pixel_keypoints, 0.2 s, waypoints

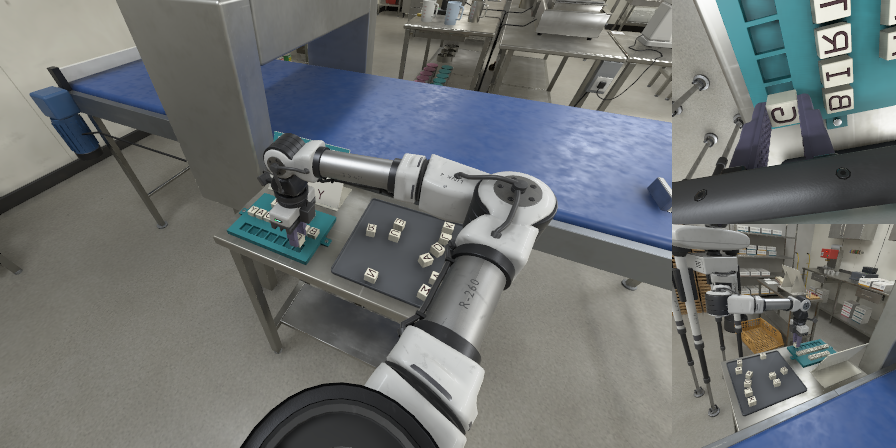R -92 31 678, -1 69 72, 43 -65 62, 25. Base. Head 2 46. Camera 560, 0 -70 -72

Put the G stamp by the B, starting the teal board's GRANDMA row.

R456469515459528525463519502 B500500500
